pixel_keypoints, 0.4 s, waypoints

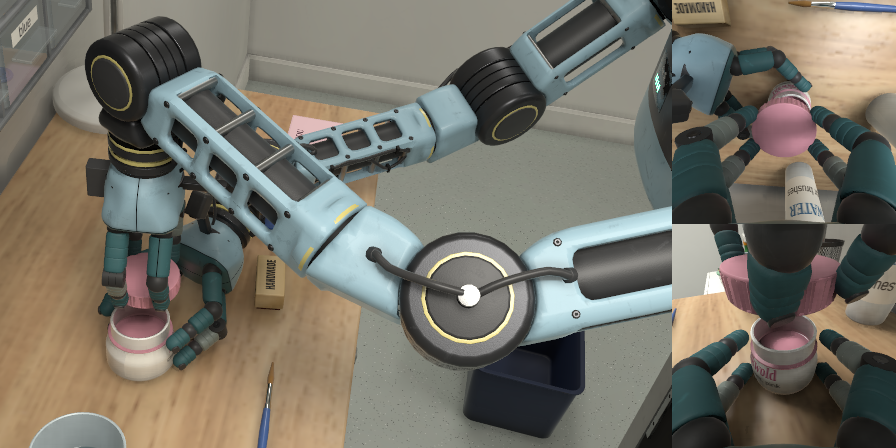R -189 107 870, -49 72 -49, -87 -39 29, 65, tips 19 -40 131, 19 41 131, -19 40 131, -19 -40 131. L -178 46 816, -13 76 64, -1 64 -77, 46, tips 19 31 131, 19 -31 131, -19 -31 131, -19 32 131. Camera 691, 13 -76 -64

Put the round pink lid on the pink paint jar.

R379526500343681502283633499t500502500i500497500m500498500r500501500 L310420500306600507316544493t500495499i500511498m500511498r500490498
